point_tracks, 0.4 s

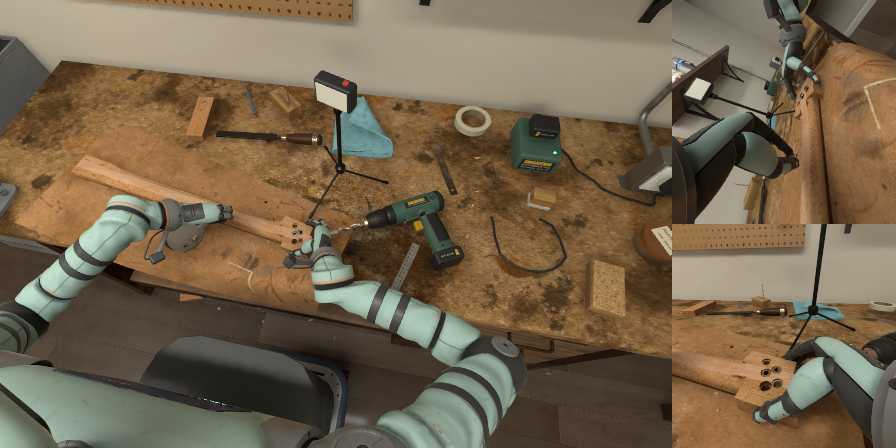R -79 33 798, -61 6 79, 42 -82 39, 67, tips 13 -2 105, 18 78 106, 3 78 106. L -252 -13 780, 20 8 98, -94 30 17, 0, tips 13 -31 104, 13 -49 106, 5 -37 60. Base. Camera 750, -4 -45 -89
0: (332.1, 235.4, 0.704)
1: (292.4, 253.1, 0.781)
2: (309.3, 221.9, 0.815)
3: (0.013, -0.002, 0.105)
4: (0.018, 0.078, 0.106)
5: (0.003, 0.078, 0.106)
10: (192.6, 211.7, 0.663)
11: (220.8, 218.6, 0.782)
12: (228.6, 216.0, 0.779)
13: (0.013, -0.031, 0.104)
14: (0.013, -0.049, 0.106)
15: (0.005, -0.037, 0.060)
base: (0.000, 0.000, 0.000)

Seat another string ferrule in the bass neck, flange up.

0: (332.3, 235.5, 0.704)
1: (294.0, 250.3, 0.785)
2: (308.1, 224.7, 0.813)
3: (0.014, 0.023, 0.105)
4: (0.016, 0.059, 0.106)
5: (0.003, 0.068, 0.106)
10: (208.9, 223.3, 0.665)
11: (237.8, 218.5, 0.782)
12: (245.5, 217.7, 0.777)
13: (0.013, -0.033, 0.104)
14: (0.013, -0.048, 0.105)
15: (0.005, -0.037, 0.061)
